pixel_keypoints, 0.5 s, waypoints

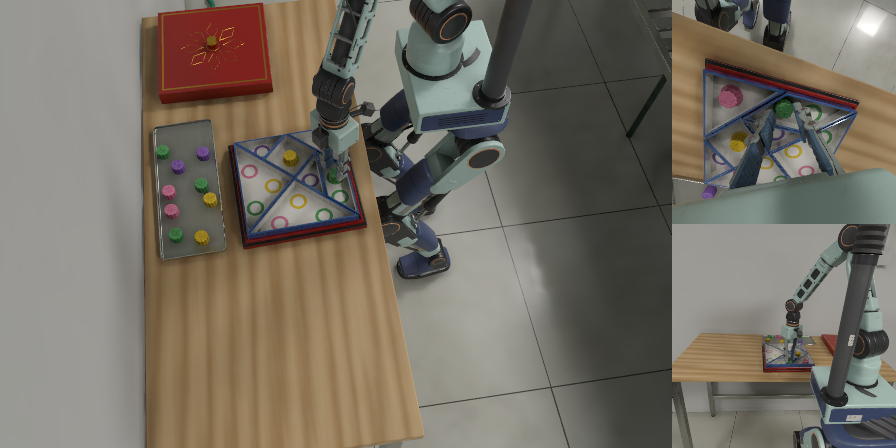R -3 -134 1573, 1 49 87, 66 65 -37, 34. Base. Camera 1378, -1 -48 -88

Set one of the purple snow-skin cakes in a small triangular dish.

R409350495407385497424410495 B500500500
